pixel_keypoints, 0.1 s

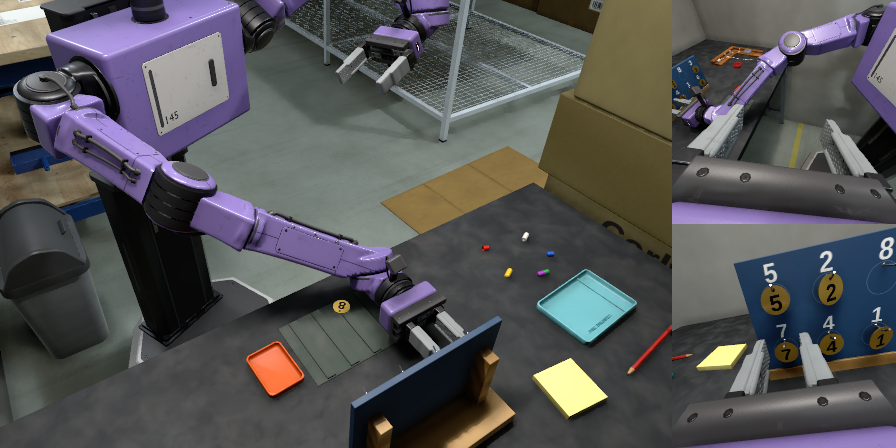R 174 192 764, 55 56 -63, -84 35 -42, 38. L 50 -267 958, -64 72 -28, -69 -36 63, 94. Camera 1554, 1 -76 -65

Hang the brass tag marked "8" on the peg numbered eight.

R562596506623667512592693515 L564223500
